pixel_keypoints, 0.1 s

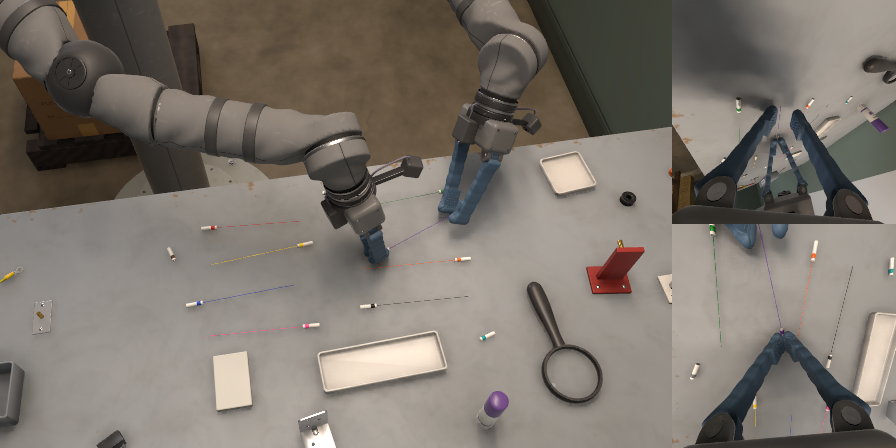R 63 42 1041, 27 57 78, 42 66 -62, 0. L 190 -22 1058, -27 88 40, 33 47 -82, 22. Camera 926, 0 -52 -85

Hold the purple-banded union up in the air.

R520473502536533501541546501 L643376503623489502611471502
